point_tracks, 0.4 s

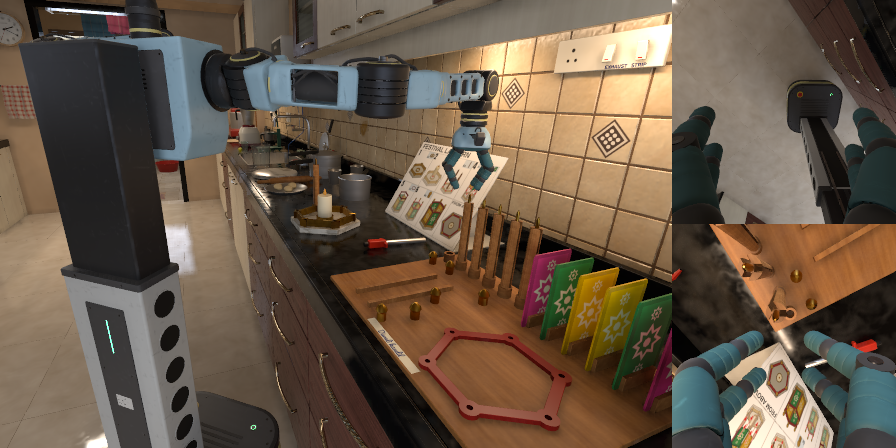R 315 -101 887, -1 94 33, -99 -5 11, 33, tips 19 -25 131, 19 25 131, -19 25 131, -19 -24 131. L -528 -354 1195, -1 95 32, 94 11 -32, 112, tips 19 66 131, 19 -66 131, -19 -66 131, -19 66 131. Base. Camera 415, 1 -95 -32
0: (471.1, 130.9, 0.847)
1: (475.6, 181.9, 0.884)
2: (453.1, 181.0, 0.890)
3: (0.019, -0.025, 0.131)
4: (0.019, 0.025, 0.131)
5: (-0.019, 0.025, 0.131)
6: (-0.019, -0.024, 0.131)
10: (169.2, 76.1, 1.157)
11: (190.7, 115.8, 1.175)
12: (158.5, 115.0, 1.216)
13: (0.019, 0.066, 0.131)
14: (0.019, -0.066, 0.131)
15: (-0.019, -0.066, 0.131)
16: (-0.019, 0.066, 0.131)
base: (0.000, 0.000, 0.000)

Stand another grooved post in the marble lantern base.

0: (477.2, 133.0, 0.837)
1: (482.3, 184.6, 0.872)
2: (459.3, 183.8, 0.879)
3: (0.019, -0.024, 0.131)
5: (-0.019, 0.024, 0.131)
10: (169.0, 76.1, 1.157)
11: (190.6, 115.8, 1.175)
12: (158.4, 115.0, 1.216)
